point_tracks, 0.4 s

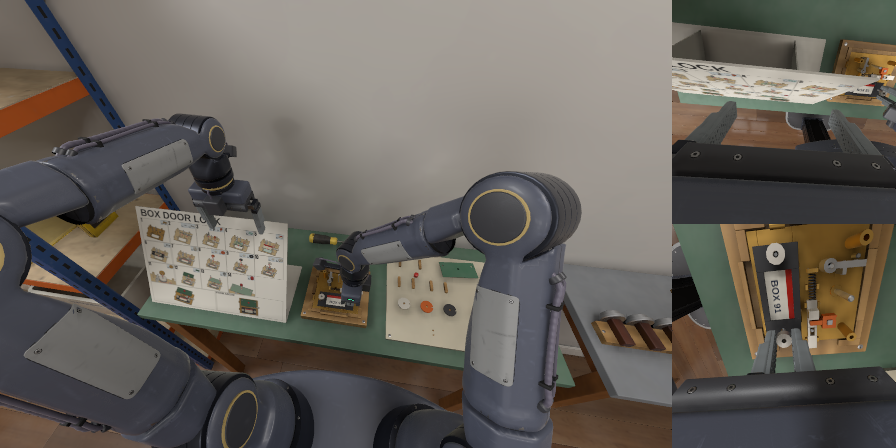R 43 209 708, 0 67 74, 15 -73 66, 17. L -234 3 586, 0 67 74, 99 11 -10, 110. Base. Camera 1589, 0 -67 -74
0: (352.6, 275.0, 0.619)
1: (349.4, 303.1, 0.696)
2: (350.8, 291.0, 0.720)
10: (217.5, 184.0, 0.497)
11: (262.0, 227.3, 0.580)
12: (209.3, 221.4, 0.593)
base: (0.000, 0.000, 0.000)

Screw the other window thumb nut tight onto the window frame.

0: (352.2, 275.8, 0.622)
1: (349.2, 302.3, 0.701)
2: (350.3, 292.9, 0.720)
10: (217.6, 184.1, 0.497)
11: (262.1, 227.3, 0.580)
12: (209.3, 221.4, 0.593)
